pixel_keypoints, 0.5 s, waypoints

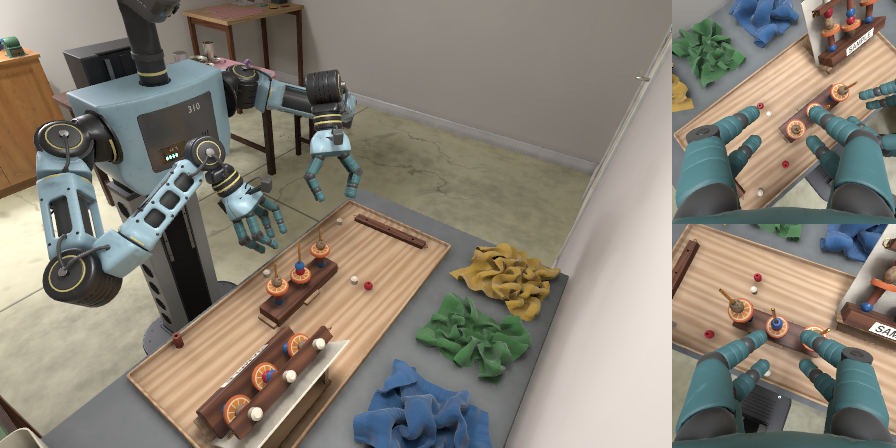R -141 30 846, 52 75 42, -26 60 -76, 34, tips 19 -25 131, 19 25 131, -19 25 131, -19 -25 131. L -3 -67 847, 10 98 15, -97 12 -20, 50, tips 19 33 131, 19 -33 131, -19 -34 131, -19 34 131. Base. Camera 736, 2 -78 -63

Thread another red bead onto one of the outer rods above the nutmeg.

R433451636469492626464515626t500500500i500500500m500500500r500500500 L511348527499432526532427528t500500500i500500500m500500500r500500500 B500500500
